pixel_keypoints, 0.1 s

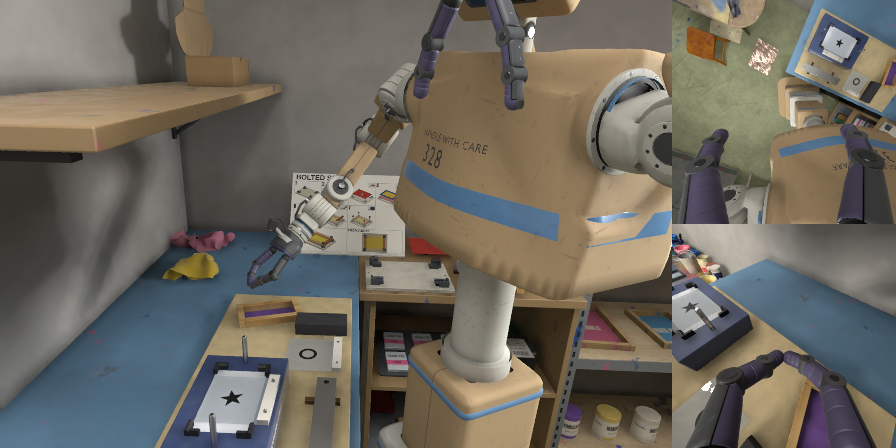R -195 136 1076, -65 72 -25, -60 -28 75, 0, tips 0 -8 145, 0 6 145. L 129 -138 467, -2 94 33, -39 -31 87, 126, tips 0 75 146, 0 -74 147. Base. Camera 644, 2 -95 -33

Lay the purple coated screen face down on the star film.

R456532520425591515417579536t500483501i500518502 L638119501 B500500500
